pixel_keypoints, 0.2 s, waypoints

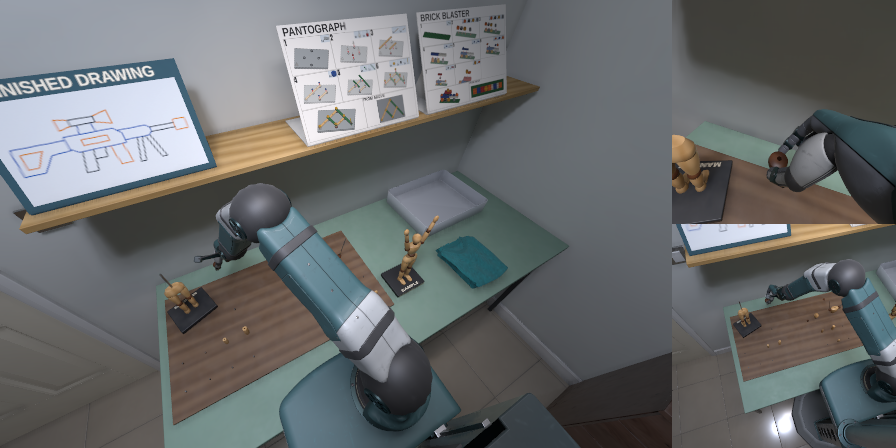R -424 140 899, -39 74 55, -33 -67 66, 12, tips 15 29 124, 15 69 126, 6 44 67. Base. Head -28 47. Camera 947, 0 -68 -73

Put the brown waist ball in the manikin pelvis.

R368520448364561454364555445t500507498i501494499m500500500
